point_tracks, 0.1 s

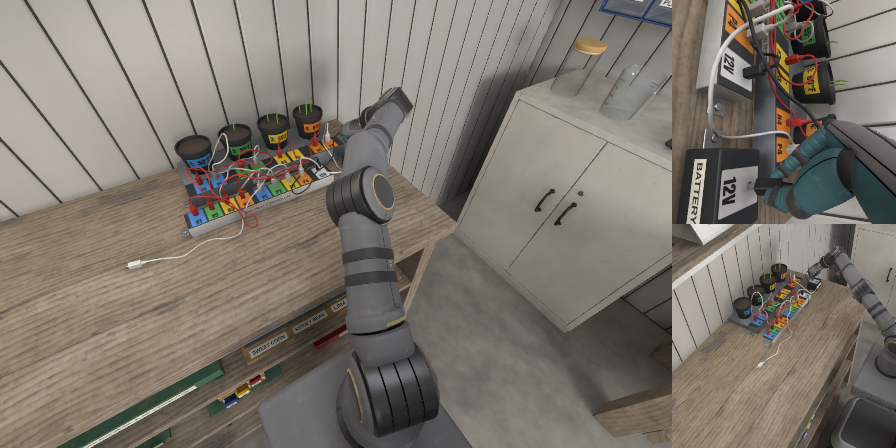R 51 -229 860, 13 25 96, -94 -26 20, 1, tips 10 29 104, 13 47 106, 5 38 53. Base. Head -30 49. Camera 570, 0 -66 -75
0: (349.2, 119.0, 0.745)
1: (356.4, 144.3, 0.858)
2: (349.4, 142.7, 0.862)
3: (0.010, 0.029, 0.104)
4: (0.013, 0.047, 0.106)
5: (0.005, 0.038, 0.053)
base: (0.000, 0.000, 0.000)
head: (-0.532, 0.849)

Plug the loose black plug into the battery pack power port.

0: (349.4, 119.4, 0.746)
1: (356.4, 144.7, 0.859)
2: (349.8, 143.2, 0.863)
3: (0.015, 0.049, 0.097)
4: (0.018, 0.024, 0.095)
